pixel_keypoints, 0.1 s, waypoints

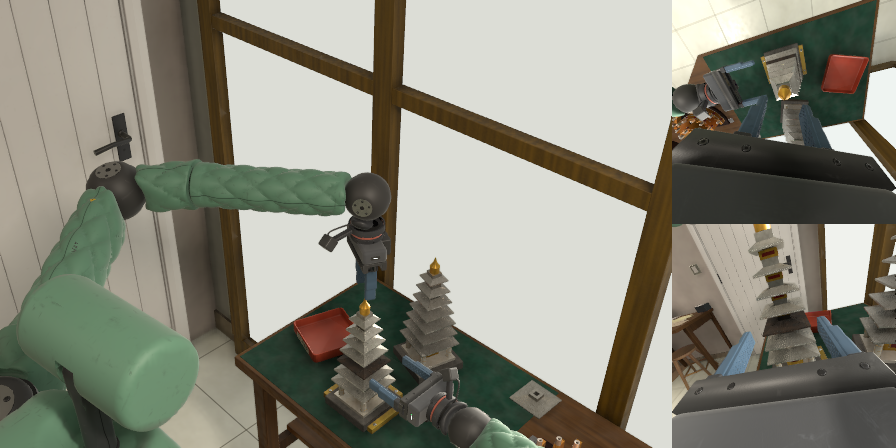R 115 308 1623, -68 -41 61, 73 -38 56, 88. L 59 122 1567, 1 83 56, -27 -53 80, 46. Camera 1314, -1 -83 -56

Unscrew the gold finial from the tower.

R598768500536740500572702500 L529520502523579502533609502
